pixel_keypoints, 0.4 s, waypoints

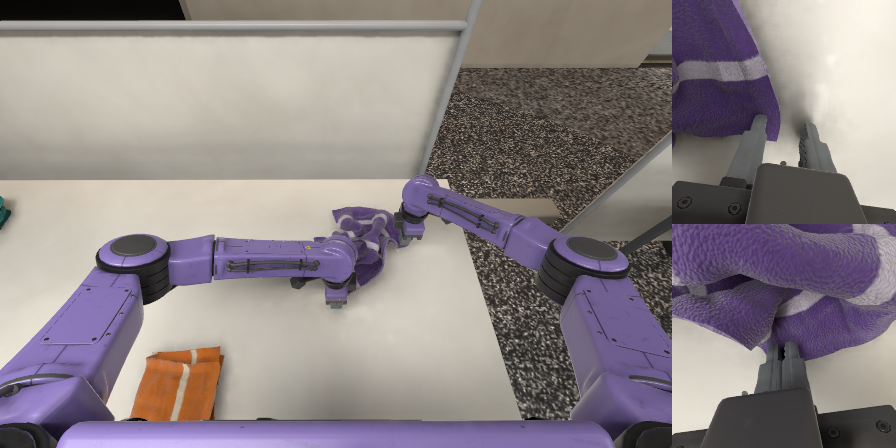R 201 47 860, 0 58 81, 0 -81 58, 4. L 1 189 758, 0 58 82, 0 82 -58, 34. Base. Head 0 54. Camera 1523, 0 -58 -81

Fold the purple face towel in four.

R575486504567530500566516506 L499569489499613494499587488 B500500500 E500500
